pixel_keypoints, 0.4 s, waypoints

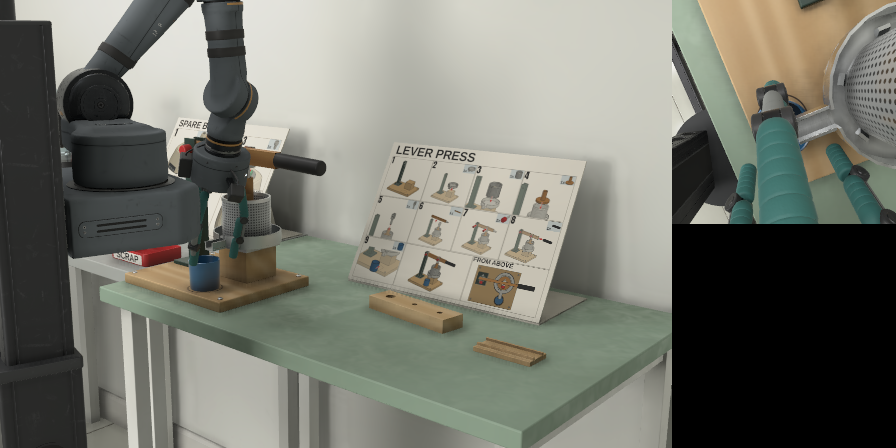R -237 46 1575, -20 88 43, 36 -34 87, 82. Base. Camera 484, 0 -98 -22

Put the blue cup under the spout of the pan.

R428416425406529418419497426 B500500500
